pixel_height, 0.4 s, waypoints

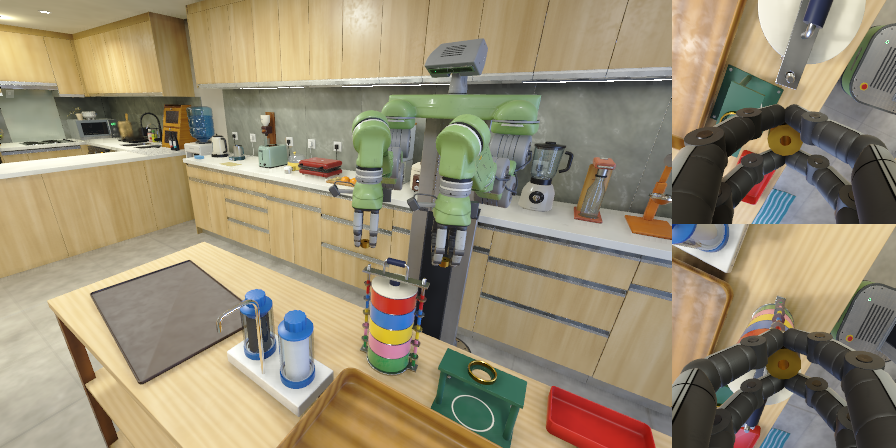R 75 314 688, 0 100 0, 14 0 99, 0, tips 19 -6 146, 18 7 146, -18 6 146, -18 -7 146. L 239 317 601, 0 100 0, 19 0 98, 0, tips 19 7 146, 18 -6 146, -18 -5 145, -18 8 146. Base. Camera 642, 0 37 93, 100 -1 0

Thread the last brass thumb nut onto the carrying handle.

R379244325500500500500t500504498i500493497m500493497r500507497 L438258322500496500500t500495498i500508496m500507497r500493497 B500500500
